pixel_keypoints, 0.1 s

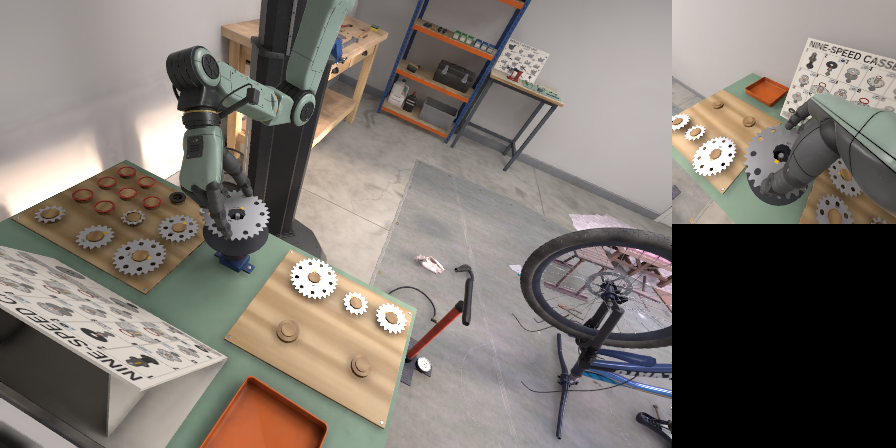R -201 -29 629, 23 68 69, -15 73 -67, 68, tips 20 -3 149, 20 114 150, 8 54 76, -14 52 67. Base. Camera 637, 26 -68 -68

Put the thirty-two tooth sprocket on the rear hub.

R370411510407464501393501519t500522501i501477501m500500500r500500500 B500500500
